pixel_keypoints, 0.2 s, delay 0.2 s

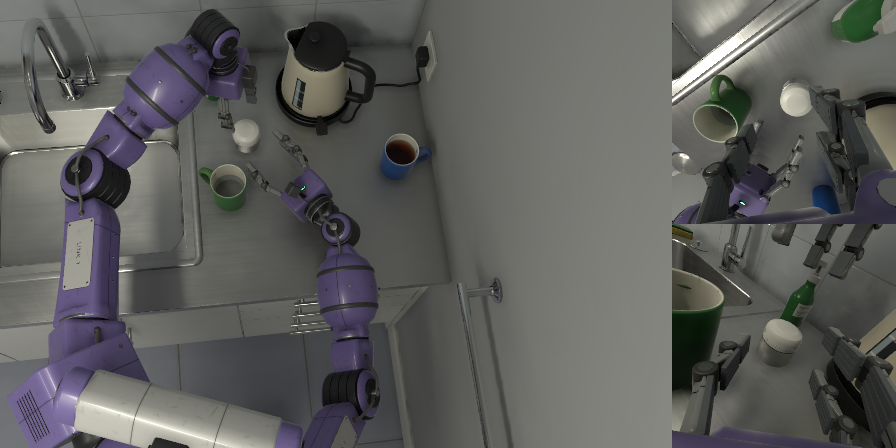R -149 -151 1670, -64 -67 37, 74 -68 6, 78. L -214 -238 1584, 1 41 91, 21 -89 40, 68. Camera 1621, 8 -30 -95

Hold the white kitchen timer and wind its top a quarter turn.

R472458491422427491454382491 L389279500403304500392355500
